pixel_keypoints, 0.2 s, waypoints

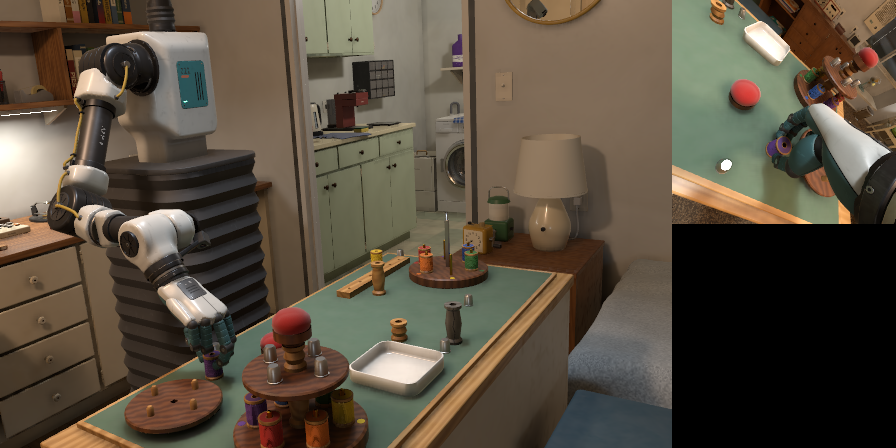R -202 217 1004, 7 97 23, 82 7 -56, 23, tips 15 27 124, 24 64 126, 6 65 125, -10 40 66, -21 39 59. Base. Camera 479, -7 -97 -24

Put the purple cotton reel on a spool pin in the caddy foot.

R368593499370694495382698505t502514497i499496498m500496498r500500497l501500497 B500500500
